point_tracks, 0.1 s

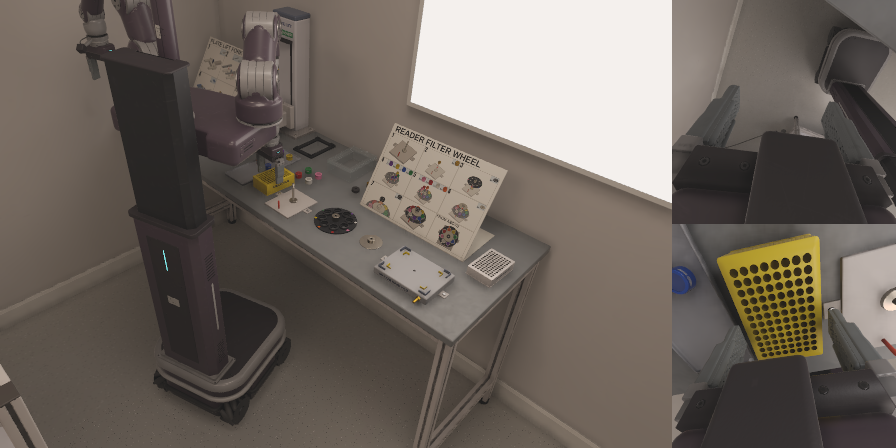R -234 -178 1841, -4 81 59, 68 45 -57, 94. L -810 -514 1826, -4 80 59, 89 29 -34, 94. Base. Camera 1014, 4 -80 -59
0: (268.3, 142.6, 1.770)
1: (259.8, 166.6, 1.874)
2: (279.3, 179.4, 1.808)
10: (98.1, 43.2, 1.755)
11: (118.0, 80.8, 1.807)
12: (94.0, 74.4, 1.845)
base: (0.000, 0.000, 0.000)

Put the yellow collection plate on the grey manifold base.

0: (268.3, 144.9, 1.775)
1: (259.8, 168.7, 1.879)
2: (279.3, 181.5, 1.813)
10: (98.1, 43.2, 1.755)
11: (118.1, 80.8, 1.807)
12: (94.0, 74.3, 1.845)
